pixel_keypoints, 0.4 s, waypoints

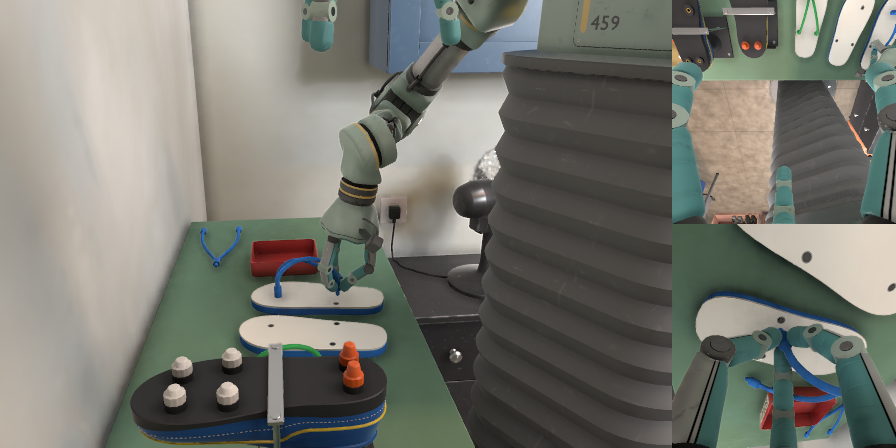R 3 96 930, -19 91 37, -97 -23 8, 7, tips 0 -11 146, 10 6 145, -10 5 145. L 22 -174 501, 0 93 36, -59 -29 76, 142, tips 0 82 147, 71 -41 147, -71 -41 147. Base. Camera 1257, 0 -93 -36

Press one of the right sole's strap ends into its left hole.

R521491498505587500493581499t500516490i480488485m521488485 L526079500474208500587214500 B500500500
